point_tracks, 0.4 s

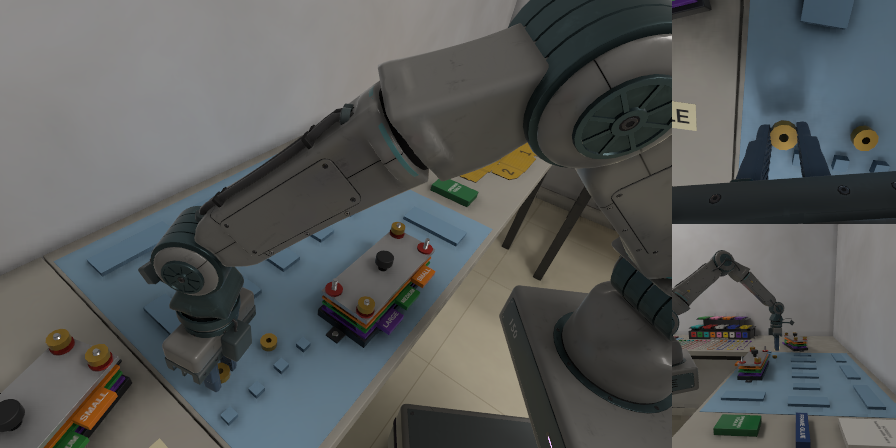R -155 198 537, -9 77 63, 42 -55 73, 23. Base. Camera 543, 9 -77 -63
0: (209.8, 314.6, 0.461)
1: (209.1, 384.0, 0.521)
2: (229.4, 357.8, 0.553)
base: (0.000, 0.000, 0.000)

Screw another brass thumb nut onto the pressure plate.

0: (248.3, 277.2, 0.472)
1: (255.7, 347.1, 0.537)
2: (249.6, 327.6, 0.559)
